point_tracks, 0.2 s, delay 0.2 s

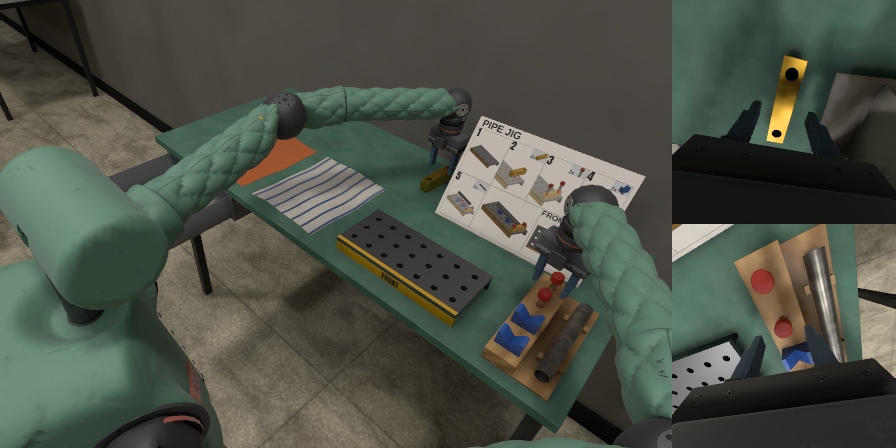R 468 129 952, -4 76 65, 62 53 -59, 56. L 334 -183 1380, -4 76 65, 65 51 -57, 62. Base. Camera 1665, 4 -76 -64
0: (571.5, 241.8, 0.874)
1: (534.7, 272.0, 0.974)
2: (566.3, 293.2, 0.929)
10: (448.7, 130.6, 1.302)
11: (451.2, 170.6, 1.357)
12: (430.8, 159.2, 1.403)
base: (0.000, 0.000, 0.000)

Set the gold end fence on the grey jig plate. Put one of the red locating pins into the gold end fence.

0: (565.2, 252.6, 0.896)
1: (529.9, 281.1, 0.995)
2: (560.5, 302.3, 0.951)
10: (445.9, 141.5, 1.326)
11: (448.4, 180.5, 1.380)
12: (428.5, 169.0, 1.426)
